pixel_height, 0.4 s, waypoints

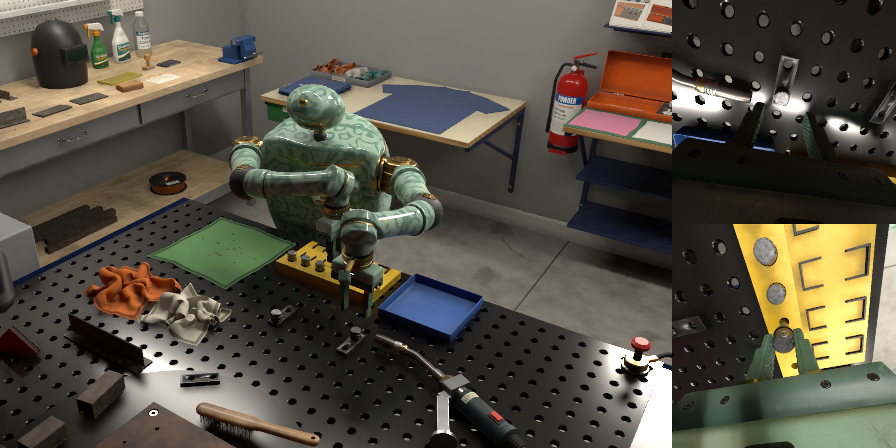R 7 928 1582, -1 100 0, 56 1 83, 25. L 55 930 1345, -1 100 0, -83 -1 56, 50. Base. Camera 1026, 0 47 88, 100 -1 0

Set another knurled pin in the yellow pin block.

R334257091499500499487 L354307096 B500500500
